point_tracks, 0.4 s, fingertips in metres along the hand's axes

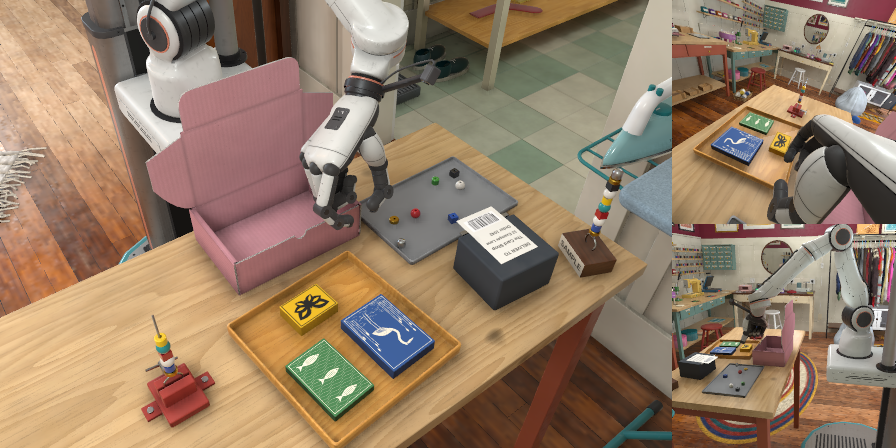R 41 -8 999, 24 87 43, -75 44 -49, 18, tips 24 39 155, 24 95 157, 9 62 105, -14 57 94, -30 55 84. Base. Camera 782, 0 -73 -68
0: (343.1, 149.7, 0.947)
1: (368.8, 212.9, 1.008)
2: (351.4, 223.4, 0.990)
3 thumb: (0.024, 0.039, 0.155)
4 index: (0.024, 0.095, 0.157)
5 middle: (0.009, 0.062, 0.105)
6 ring: (-0.014, 0.057, 0.094)
7 little: (-0.030, 0.055, 0.084)
base: (0.000, 0.000, 0.000)

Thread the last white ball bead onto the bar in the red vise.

0: (383.6, 132.9, 1.010)
1: (406.8, 190.8, 1.076)
2: (393.3, 201.7, 1.055)
3 thumb: (0.024, 0.038, 0.155)
4 index: (0.024, 0.094, 0.157)
5 middle: (0.009, 0.062, 0.104)
6 ring: (-0.014, 0.058, 0.093)
